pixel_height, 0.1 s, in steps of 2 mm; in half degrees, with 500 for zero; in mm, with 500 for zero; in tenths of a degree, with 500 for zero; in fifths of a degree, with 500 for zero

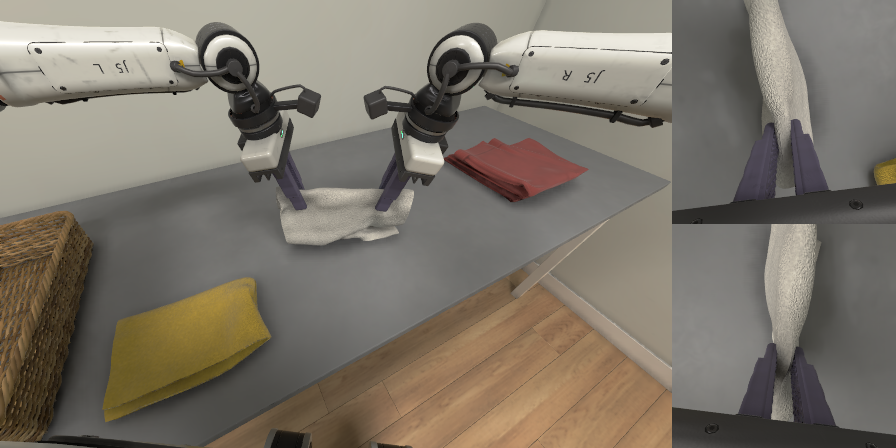R 94 317 375, -20 96 18, 3 -17 98, 16. L -73 318 379, 22 96 15, -3 16 -99, 15. Base. Head 6 46. Camera 1234, 0 72 70, 100 0 0

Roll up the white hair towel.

R382213449494500500497 L299212449494500501495 B500500500
